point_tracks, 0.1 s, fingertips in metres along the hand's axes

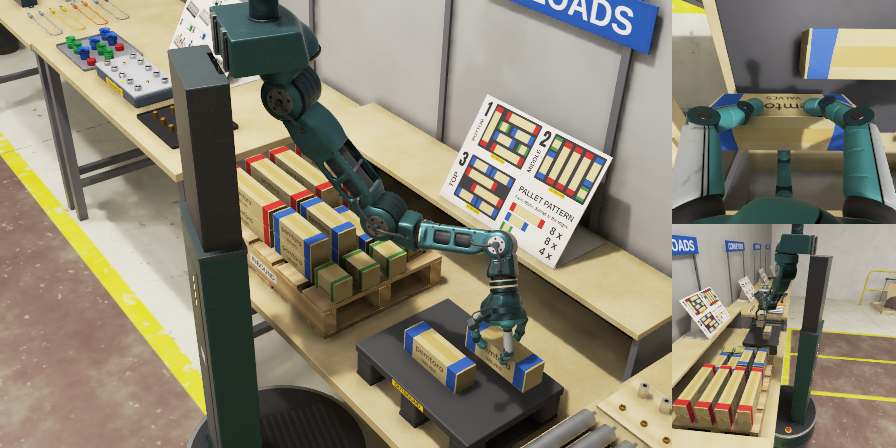R 361 275 1911, 2 82 58, -10 -57 81, 64, tips 0 -36 151, 30 17 151, -44 25 153. Base. Camera 1520, -1 -83 -56
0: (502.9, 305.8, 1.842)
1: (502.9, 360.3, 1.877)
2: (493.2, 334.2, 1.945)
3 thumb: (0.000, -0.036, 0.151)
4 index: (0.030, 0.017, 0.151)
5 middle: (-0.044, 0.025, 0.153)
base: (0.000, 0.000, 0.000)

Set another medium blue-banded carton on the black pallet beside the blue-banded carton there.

0: (501.3, 316.4, 1.860)
1: (500.5, 367.9, 1.901)
2: (492.6, 346.2, 1.957)
3 thumb: (0.000, -0.028, 0.149)
4 index: (0.016, 0.009, 0.146)
5 middle: (-0.017, 0.010, 0.146)
